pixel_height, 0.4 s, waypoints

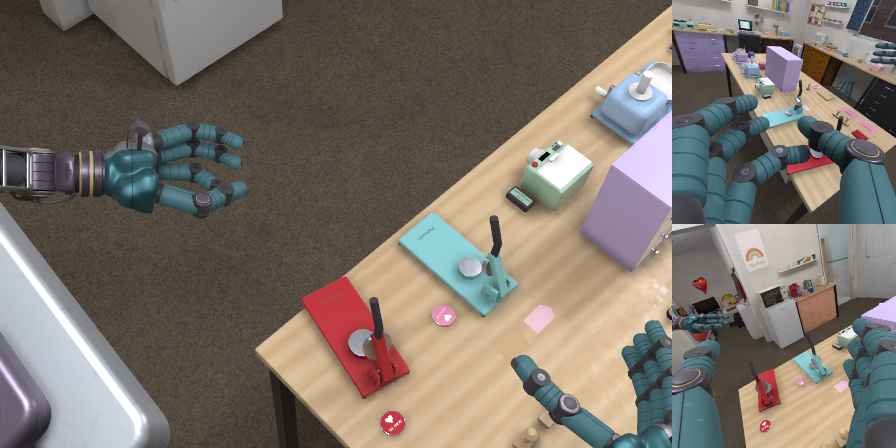R 410 1221 537, -33 7 94, 91 29 30, 202, tips 0 -119 232, 37 116 235, 0 116 235, -37 116 235. L -183 1297 940, 95 26 18, 22 -16 -96, 44, tips 0 37 232, 37 -52 235, 0 -36 234, -37 28 207. Camera 1701, 1 84 54, 100 -1 0

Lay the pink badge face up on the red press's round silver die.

R588358480500500500500 L289182347504509522500t500500500i500500500m500499501r500504492
